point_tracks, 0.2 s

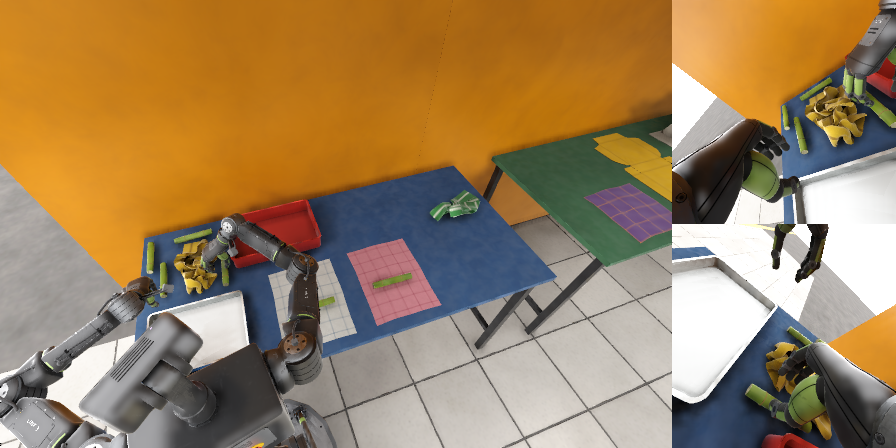R -446 166 1223, 1 67 74, -95 23 -19, 37, tips 15 21 124, 21 73 125, 4 73 125, -13 74 121, -28 76 109. L -601 240 1057, -7 54 84, 48 75 -45, 40, tips 15 -20 125, 21 -75 126, 4 -75 126, -13 -74 122, -28 -76 109. Base. Camera 1909, -2 -67 -74
0: (208.6, 247.1, 1.135)
1: (225.8, 264.6, 1.229)
2: (210.5, 268.4, 1.218)
3: (0.015, 0.021, 0.124)
4: (0.021, 0.073, 0.125)
5: (0.004, 0.073, 0.125)
6: (-0.013, 0.074, 0.121)
7: (-0.028, 0.076, 0.109)
10: (136.4, 281.6, 0.956)
11: (155.0, 303.6, 1.043)
12: (150.9, 288.1, 1.070)
13: (0.015, -0.020, 0.125)
14: (0.021, -0.075, 0.126)
15: (0.004, -0.075, 0.126)
16: (-0.013, -0.074, 0.122)
17: (-0.028, -0.076, 0.109)
base: (0.000, 0.000, 0.000)

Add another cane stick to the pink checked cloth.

0: (208.7, 247.9, 1.138)
1: (225.7, 265.4, 1.232)
2: (210.3, 269.3, 1.221)
5: (0.004, 0.074, 0.125)
6: (-0.013, 0.073, 0.121)
10: (136.4, 281.6, 0.956)
11: (154.9, 303.6, 1.043)
12: (150.8, 288.1, 1.070)
14: (0.021, -0.074, 0.126)
